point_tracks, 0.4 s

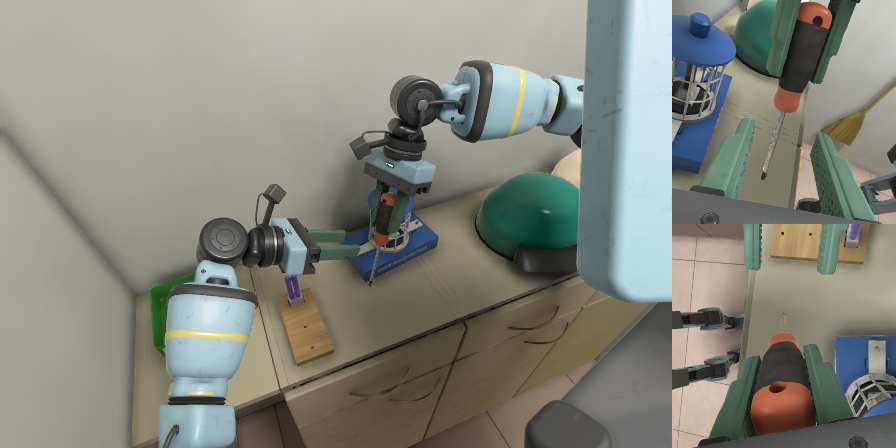R 89 -6 644, -16 88 44, -64 -43 64, 31. L 15 34 632, 90 0 44, 40 43 -81, 44. Base. Camera 690, -6 -71 -71
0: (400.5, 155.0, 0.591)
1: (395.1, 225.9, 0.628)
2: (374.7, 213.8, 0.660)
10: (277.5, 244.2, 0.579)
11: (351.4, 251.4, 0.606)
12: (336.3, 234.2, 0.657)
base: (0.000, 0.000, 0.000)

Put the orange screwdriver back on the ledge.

0: (385.9, 158.9, 0.589)
1: (372.1, 227.3, 0.627)
2: (366.6, 222.4, 0.643)
10: (277.7, 244.6, 0.579)
11: (351.6, 251.6, 0.606)
12: (336.5, 234.4, 0.657)
